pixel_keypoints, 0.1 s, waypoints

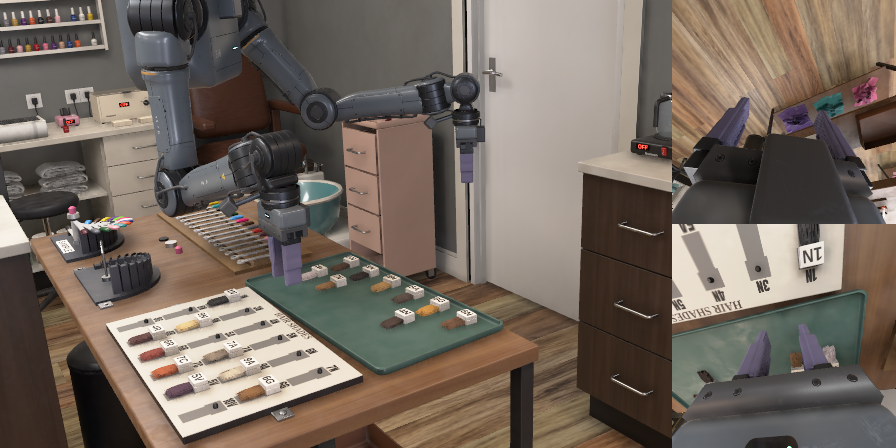R -85 84 1279, 6 95 30, -48 -23 85, 41. L 325 -128 1858, 7 95 30, -14 31 -94, 94. Base. Camera 511, -7 -95 -30

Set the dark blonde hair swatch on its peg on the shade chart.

R486455536499559536483546535 L628351500 B500500500
